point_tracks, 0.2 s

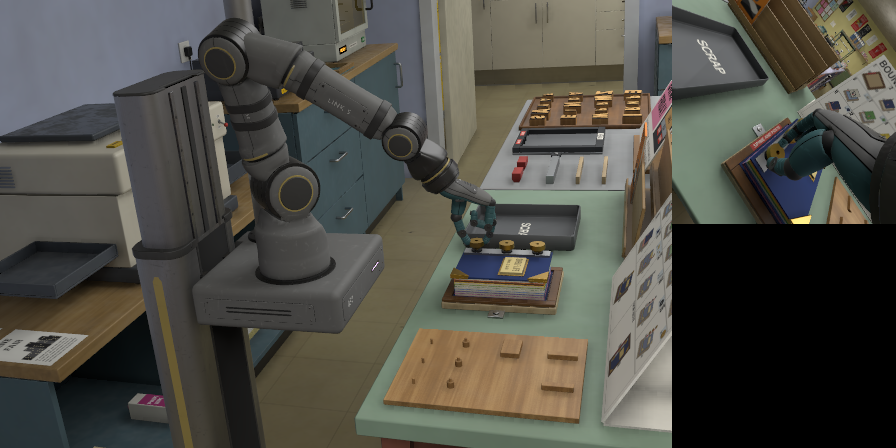R 235 24 1369, 10 94 34, 99 -7 -10, 9, tips 13 25 104, 13 56 105, 5 38 53. Base. Camera 588, -10 -94 -34
0: (471.9, 169.0, 1.329)
1: (466.1, 238.2, 1.371)
2: (483.8, 237.0, 1.368)
3: (0.013, 0.025, 0.104)
4: (0.013, 0.056, 0.105)
5: (0.005, 0.038, 0.053)
base: (0.000, 0.000, 0.000)

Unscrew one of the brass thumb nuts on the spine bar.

0: (472.0, 168.4, 1.329)
1: (470.5, 238.5, 1.365)
2: (480.1, 235.5, 1.374)
3: (0.014, 0.036, 0.101)
4: (0.015, 0.043, 0.101)
5: (0.005, 0.038, 0.052)
